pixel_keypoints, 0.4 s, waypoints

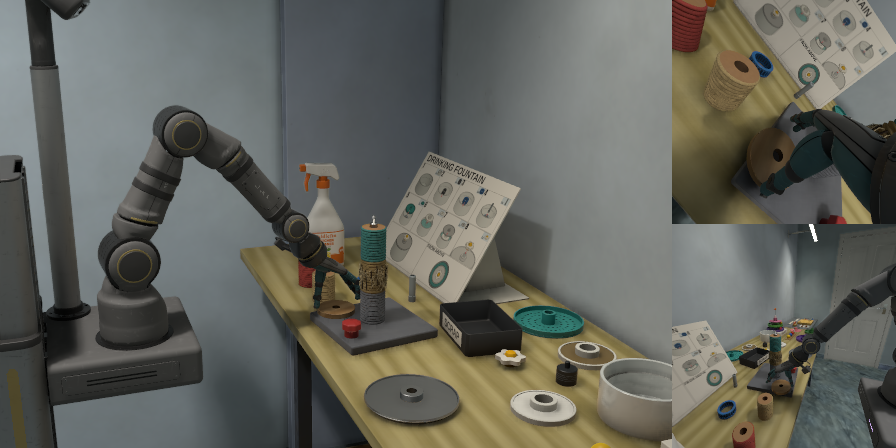R -10 168 1806, -2 96 27, 89 -11 45, 81, tips 6 0 105, 19 106 95, 3 100 101. Base. Camera 722, 0 -96 -28

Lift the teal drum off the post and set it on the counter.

R518429475496512478538505474t507475489i499499499m500505495 B500500500
